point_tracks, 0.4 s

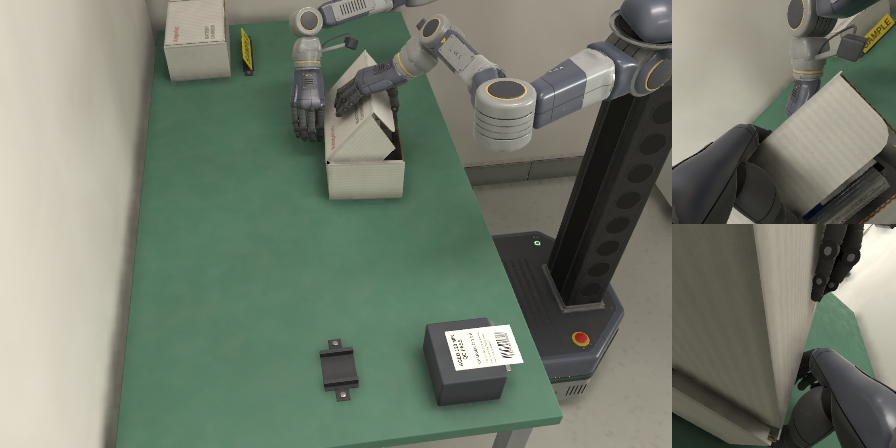R -46 -229 1554, 1 69 72, 4 72 -69, 60, tips 15 10 124, 21 84 125, 4 85 125, -12 85 122, -27 87 109. L 68 -247 1423, -12 67 73, 99 16 1, 96, tips 16 9 123, 21 -107 124, 4 -107 125, -13 -107 122, -28 -104 102. Base. Camera 1019, -1 -69 -72
0: (313.8, 83.2, 1.467)
1: (315.1, 115.8, 1.582)
2: (315.8, 136.8, 1.527)
3: (0.015, 0.010, 0.124)
4: (0.021, 0.084, 0.125)
5: (0.004, 0.085, 0.125)
6: (-0.012, 0.085, 0.122)
7: (-0.027, 0.087, 0.109)
10: (375.8, 61.5, 1.335)
11: (393.2, 113.1, 1.424)
12: (340.2, 104.5, 1.422)
13: (0.016, 0.009, 0.123)
14: (0.021, -0.107, 0.124)
15: (0.004, -0.107, 0.125)
16: (-0.013, -0.107, 0.122)
17: (-0.028, -0.104, 0.102)
base: (0.000, 0.000, 0.000)

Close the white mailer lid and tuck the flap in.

0: (313.8, 83.2, 1.467)
1: (315.1, 115.7, 1.582)
2: (315.9, 136.9, 1.527)
3: (0.015, 0.009, 0.124)
4: (0.022, 0.084, 0.125)
7: (-0.028, 0.088, 0.109)
10: (373.4, 59.1, 1.331)
11: (391.8, 110.2, 1.417)
12: (342.6, 104.2, 1.420)
13: (0.015, 0.003, 0.126)
14: (0.021, -0.101, 0.125)
15: (0.004, -0.099, 0.125)
16: (-0.013, -0.100, 0.122)
17: (-0.028, -0.099, 0.105)
